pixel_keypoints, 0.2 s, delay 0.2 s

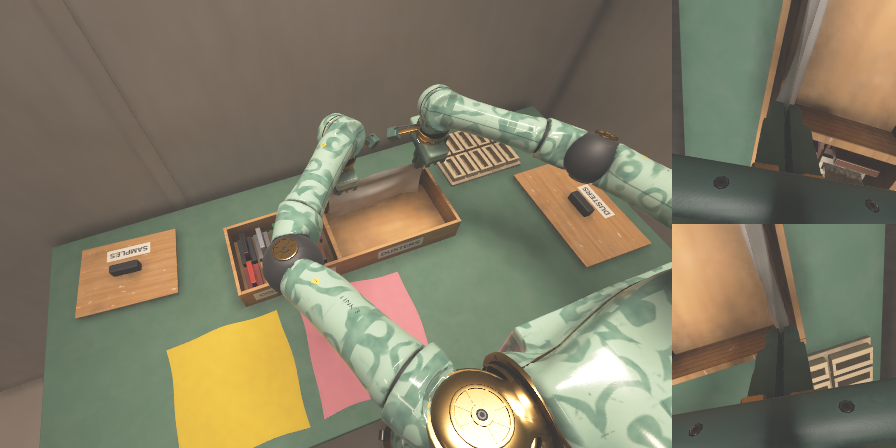R 205 -155 958, -1 37 93, -34 -88 34, 2. L 3 -88 929, -3 38 92, 34 87 -35, 2. Base. Camera 870, -4 -54 -84

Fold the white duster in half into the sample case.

R594370499583415500581408498 L503411498503453500501446497 B500500500
